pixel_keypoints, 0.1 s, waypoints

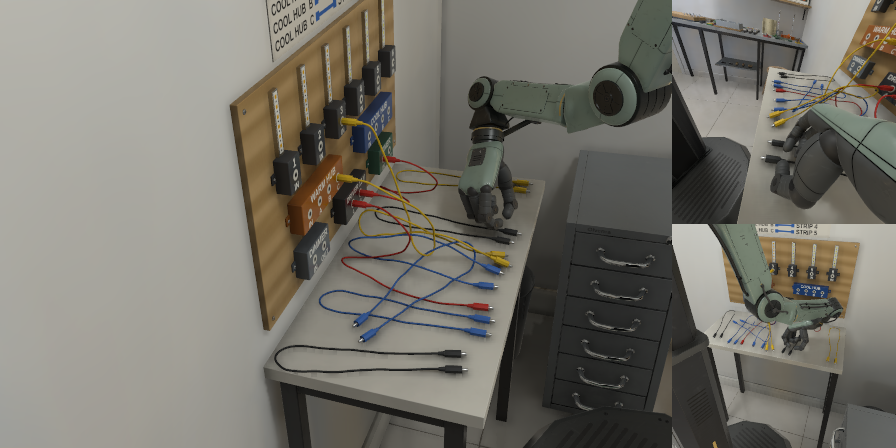R 334 -1 1397, 37 89 27, -64 46 -62, 7, tips 22 38 128, 24 75 130, 8 52 89, -13 49 79. Base. Camera 780, -6 -85 -53

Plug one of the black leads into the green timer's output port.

R651429503672505503667512506t500500500i500500500m500500500r500500500 B501500500
